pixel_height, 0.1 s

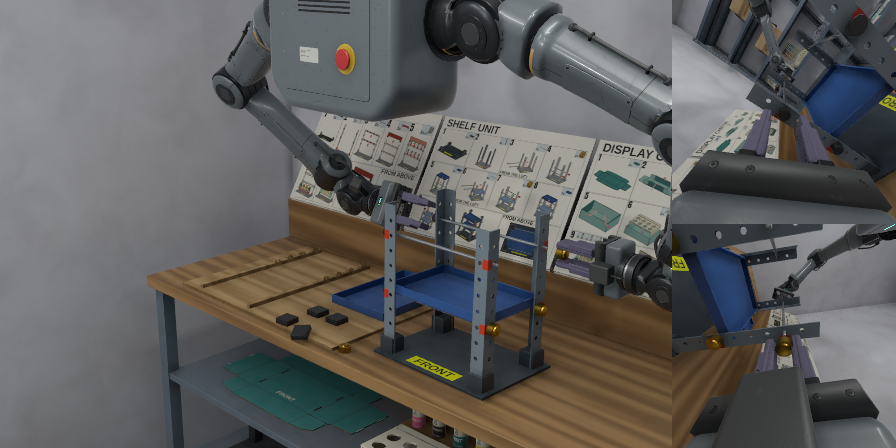R 403 507 1507, -65 0 76, -4 -100 -4, 24. L 176 507 1769, 66 0 -75, -32 90 -29, 37. Base. Camera 754, 0 28 96, 100 1 0

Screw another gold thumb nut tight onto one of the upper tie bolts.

R564252248500499500476 L425214248 B500500500
